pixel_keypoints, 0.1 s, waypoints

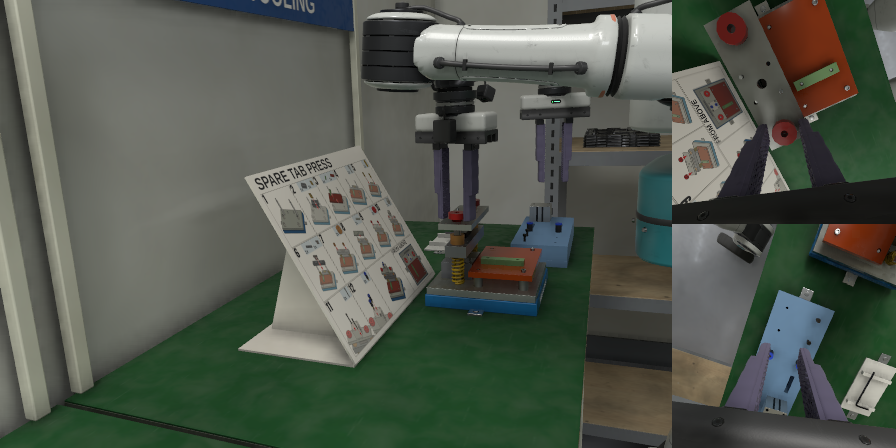R 450 -100 1219, 6 97 22, -98 1 22, 34. L 206 -20 1000, 6 97 22, 75 10 -65, 37. Base. Camera 370, -6 -97 -22

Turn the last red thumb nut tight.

R715339499728426500701427500 L618375500624482512614480488 B500500500
